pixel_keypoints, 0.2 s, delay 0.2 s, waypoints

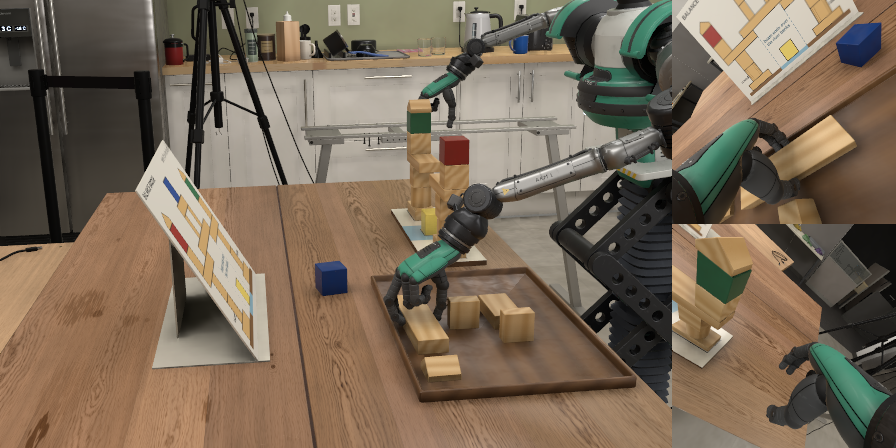R 268 -268 2271, 3 96 27, -99 6 -9, 56, tips 15 11 125, 24 82 126, 6 82 126, -10 40 66, -22 39 60. L 140 154 1442, 3 96 27, 99 -6 12, 47, tips 15 -15 124, 24 -77 125, 6 -77 125, -10 -40 65, -21 -39 59. Base. Camera 580, -2 -96 -28

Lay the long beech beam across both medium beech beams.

R598282500613348500583350499t499499500i500500500m500500500r500500499l501501499 L581486492596586491566589493t501485498i499508499m500508498r500500495l501500496 B500500500
